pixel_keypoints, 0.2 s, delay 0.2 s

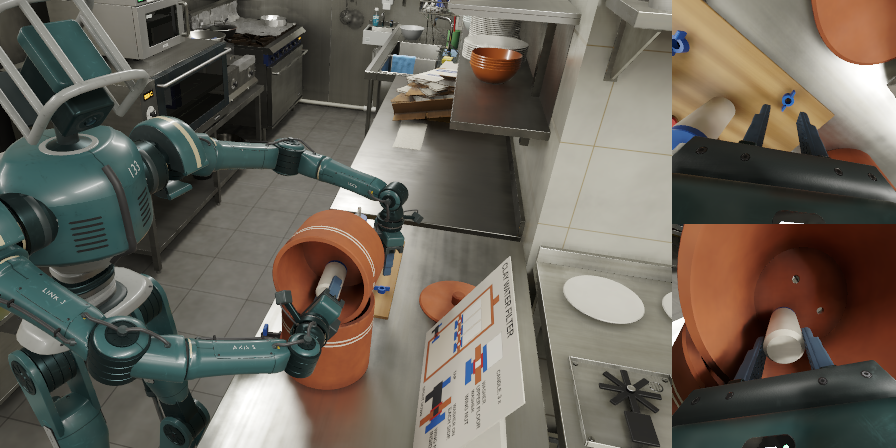R -16 140 1137, 22 -44 87, 59 -65 -48, 49. L 129 112 1449, -7 87 49, 24 49 -84, 38. Base. Camera 919, 4 -86 -51

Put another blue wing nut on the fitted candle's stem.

R477649500483609498500585501 L551508500549574504544555503
